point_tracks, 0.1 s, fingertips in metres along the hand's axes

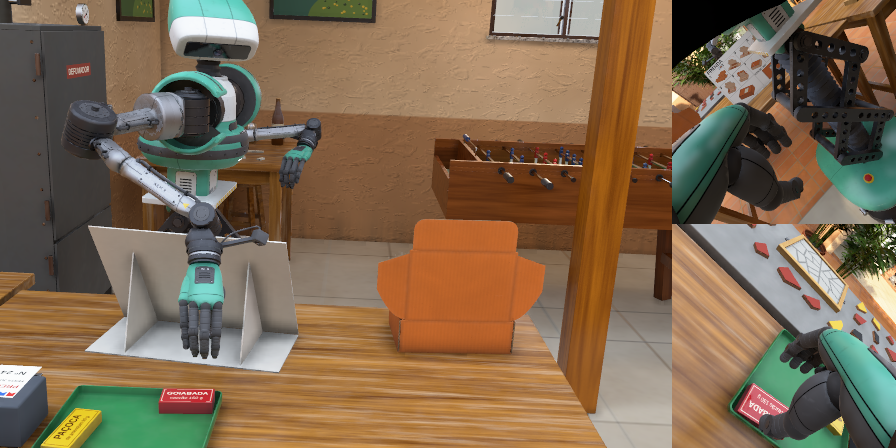R -222 209 1302, -4 97 24, 14 25 -96, 66, tips 15 6 125, 21 87 125, 4 88 126, -12 88 122, -27 89 109. L -154 -130 2355, -15 99 1, 36 4 93, 38, tips 15 -21 124, 21 -73 126, 4 -74 125, -13 -74 122, -27 -76 110. Base. Camera 1461, 4 -96 -26
0: (211.0, 276.1, 1.273)
1: (211.5, 330.7, 1.343)
2: (210.2, 350.1, 1.261)
3 thumb: (0.015, 0.006, 0.125)
4 index: (0.021, 0.087, 0.125)
5 middle: (0.004, 0.088, 0.126)
6 ring: (-0.012, 0.088, 0.122)
7 little: (-0.027, 0.089, 0.109)
10: (292.9, 146.1, 2.354)
11: (291.0, 183.7, 2.382)
12: (283.5, 182.0, 2.328)
13 thumb: (0.015, -0.021, 0.124)
14 index: (0.021, -0.073, 0.126)
15 middle: (0.004, -0.074, 0.125)
16 ring: (-0.013, -0.074, 0.122)
17 little: (-0.027, -0.076, 0.110)
base: (0.000, 0.000, 0.000)

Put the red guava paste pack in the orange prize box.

0: (190.3, 287.8, 1.267)
1: (193.6, 341.5, 1.339)
2: (187.6, 362.1, 1.256)
5 middle: (0.004, 0.087, 0.126)
7 little: (-0.028, 0.089, 0.109)
10: (292.9, 146.1, 2.354)
11: (291.1, 183.7, 2.383)
12: (283.6, 182.1, 2.329)
13 thumb: (0.015, -0.020, 0.124)
14 index: (0.021, -0.072, 0.126)
